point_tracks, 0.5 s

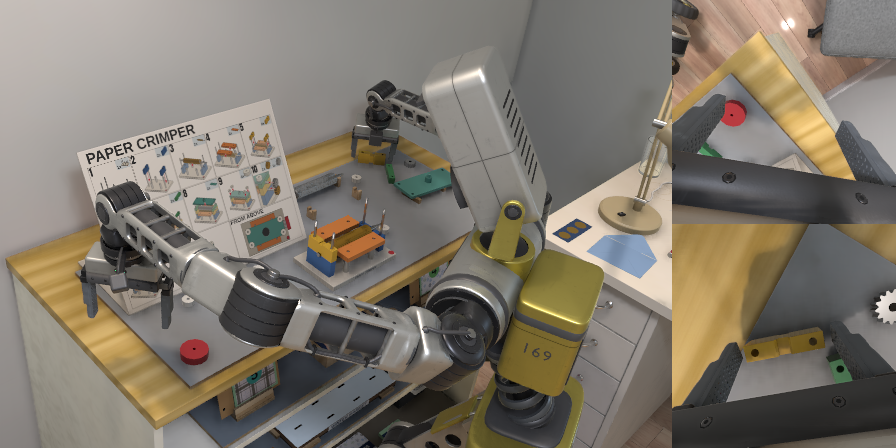R 96 -185 2032, -8 61 79, 99 12 1, 88. L -332 145 1233, -10 82 56, -99 -14 3, 110. Base. Camera 1016, 10 -82 -56
0: (376.9, 120.8, 1.938)
1: (351.2, 150.7, 2.032)
2: (391.6, 155.6, 2.032)
10: (124.5, 253.6, 1.166)
11: (88.9, 307.2, 1.235)
12: (168.1, 319.3, 1.231)
base: (0.000, 0.000, 0.000)

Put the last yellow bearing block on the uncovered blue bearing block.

0: (376.8, 120.8, 1.937)
1: (356.1, 151.4, 2.032)
2: (386.5, 155.1, 2.032)
10: (124.6, 253.4, 1.166)
11: (89.0, 307.1, 1.235)
12: (168.2, 319.1, 1.231)
